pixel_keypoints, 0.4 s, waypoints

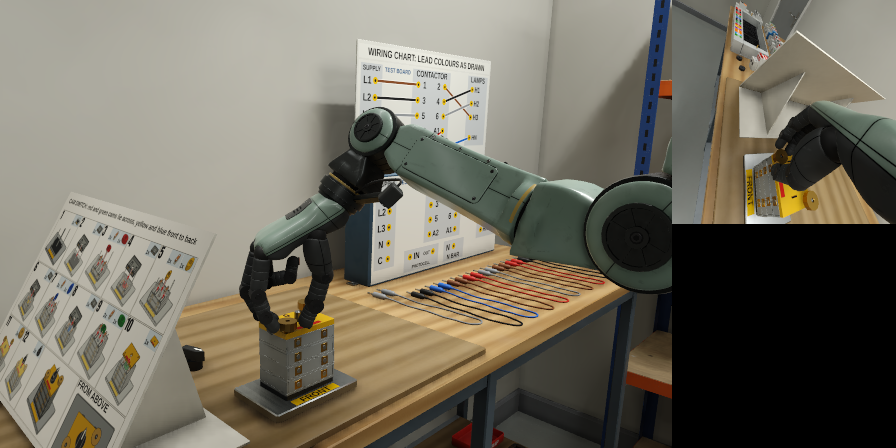R -62 122 723, -2 98 20, -99 2 -16, 24, tips 19 34 148, 31 78 150, 8 78 150, -13 49 76. Base. Camera 399, 2 -98 -19

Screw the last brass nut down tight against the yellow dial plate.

R451503502463629515440640486t501504500i500498500m500499500r500500502 B500500500
